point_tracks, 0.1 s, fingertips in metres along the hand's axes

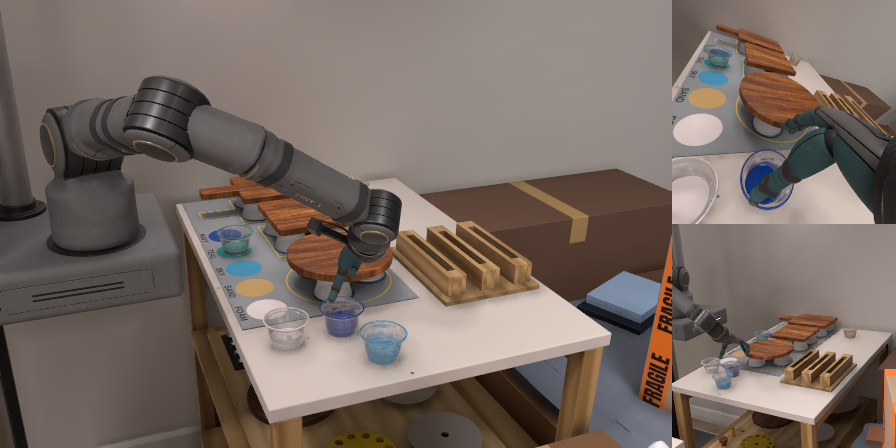R 9 97 1155, -36 81 46, 29 -37 88, 81, tips 12 -10 103, 20 88 105, 5 90 105. Base. Camera 616, 0 -92 -38
0: (368.1, 222.7, 1.099)
1: (331.3, 295.7, 1.110)
2: (348.5, 268.5, 1.199)
3 thumb: (0.012, -0.010, 0.103)
4 index: (0.020, 0.088, 0.105)
5 middle: (0.005, 0.090, 0.105)
base: (0.000, 0.000, 0.000)

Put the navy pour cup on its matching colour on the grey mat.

0: (374.1, 229.5, 1.086)
1: (337.8, 303.8, 1.096)
2: (354.5, 276.1, 1.185)
3 thumb: (0.012, -0.010, 0.104)
4 index: (0.020, 0.089, 0.104)
5 middle: (0.005, 0.089, 0.105)
